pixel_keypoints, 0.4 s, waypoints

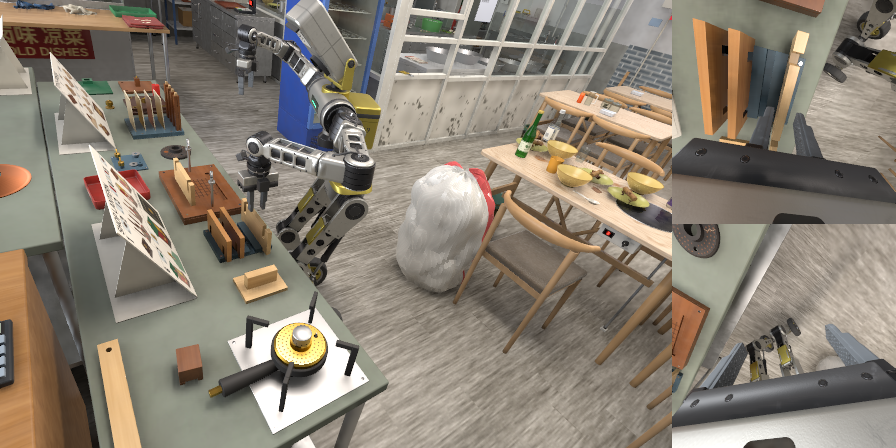R -379 -574 1608, -16 80 57, 13 -56 82, 110. L -246 -56 1185, -16 80 58, 82 -21 53, 29. Base. Camera 1603, 16 -80 -58

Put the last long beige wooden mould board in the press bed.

R411251500 L421442524427488523412493523 B500500500
